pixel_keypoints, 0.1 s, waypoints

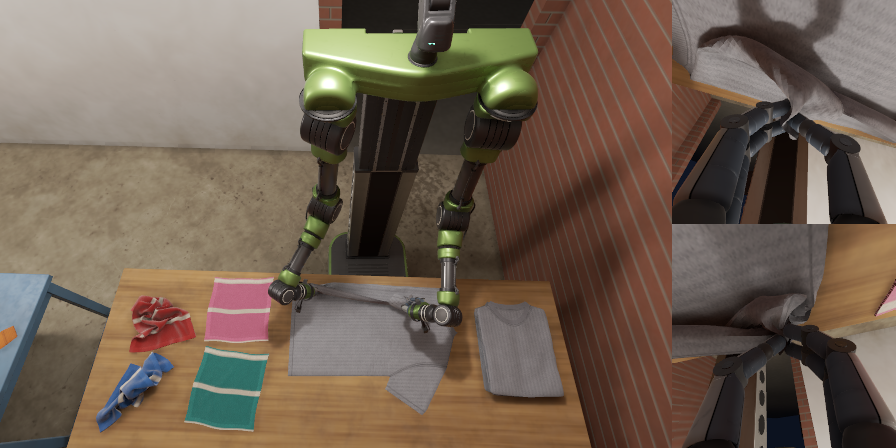R -126 264 1493, -1 4 100, -99 -17 0, 0, tips 0 -6 144, 12 8 146, -12 7 145. L 308 317 1431, -1 -4 100, -98 20 0, 0, tips 0 11 144, 12 -2 146, -12 -2 145. Base. Camera 2293, 0 -46 -89

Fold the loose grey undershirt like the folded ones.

R467586507472582506467581506t500525485i500481491m500482491 L582608504571597504578594503t500475486i500519489m500518490
